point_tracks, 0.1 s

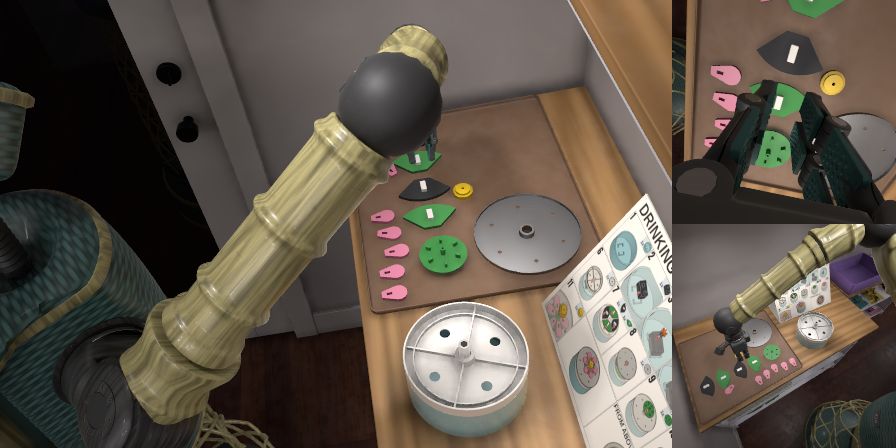R 166 -151 1420, 16 66 73, 99 -15 -7, 25. Base. Camera 1142, -16 -66 -74
0: (414.4, 98.5, 1.332)
1: (407.9, 148.2, 1.422)
2: (430.4, 144.6, 1.419)
base: (0.000, 0.000, 0.000)

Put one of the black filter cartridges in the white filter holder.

0: (413.1, 99.5, 1.373)
1: (407.1, 147.7, 1.463)
2: (428.9, 143.8, 1.461)
